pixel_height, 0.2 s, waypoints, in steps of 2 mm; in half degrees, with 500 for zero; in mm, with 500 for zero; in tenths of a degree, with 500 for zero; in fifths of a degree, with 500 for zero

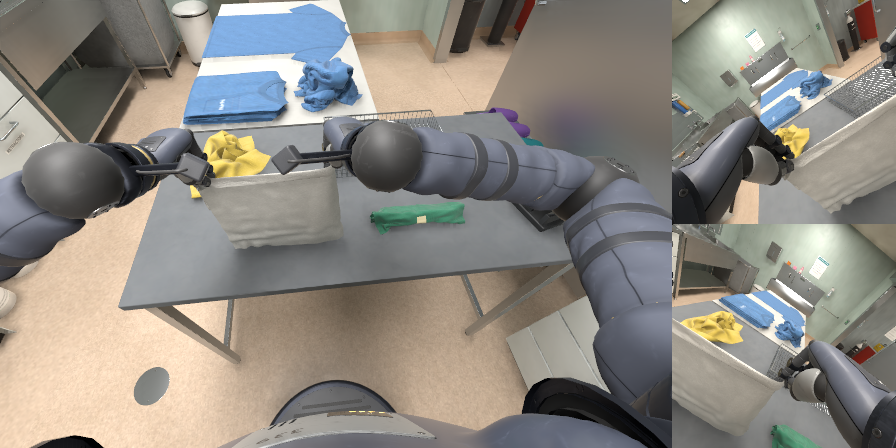R -9 351 379, -16 95 28, -16 -30 94, 0, tips 7 58 118, 21 50 125, 4 75 126, -13 73 122, -27 70 109. L -226 350 355, 8 95 31, 6 31 -95, 0, tips 14 -38 125, 22 -50 126, 2 -49 126, -13 -47 122, -28 -49 109. Base. Head -6 54. Camera 1440, 0 81 58, 100 0 0

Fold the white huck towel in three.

R331175540493500498500t512517490i499484492m500498500r500500500l500500500 L205185540493500500500t505468484i497519491m503510494l500500500 B500500500 E499500
